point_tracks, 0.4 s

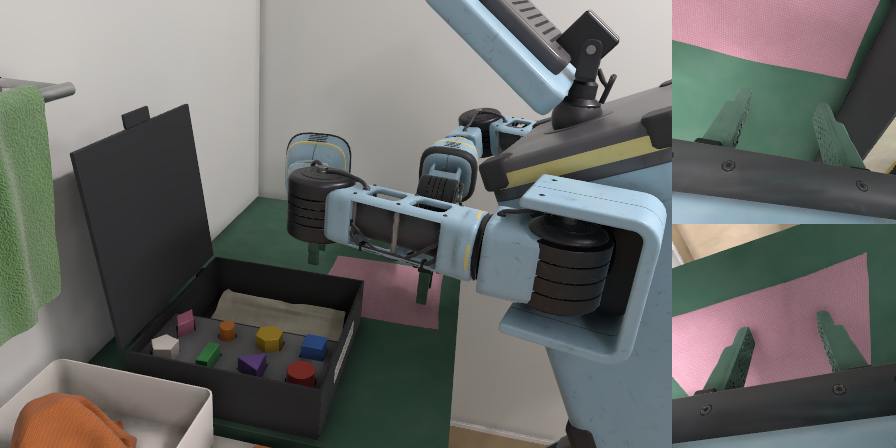R 180 135 1206, -6 92 39, -27 36 -89, 60. L -38 57 1219, -7 92 39, -21 37 -91, 59. Base. Camera 629, 6 -91 -40
0: (430.5, 235.5, 1.159)
1: (425.9, 280.1, 1.242)
2: (420.4, 298.2, 1.171)
10: (320.0, 196.1, 1.173)
11: (312.0, 258.6, 1.183)
12: (321.1, 242.7, 1.255)
base: (0.000, 0.000, 0.000)

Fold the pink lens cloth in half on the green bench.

0: (429.2, 232.8, 1.178)
1: (424.1, 276.7, 1.261)
2: (419.8, 294.7, 1.189)
10: (337.2, 204.9, 1.199)
11: (329.3, 266.0, 1.209)
12: (337.2, 250.0, 1.281)
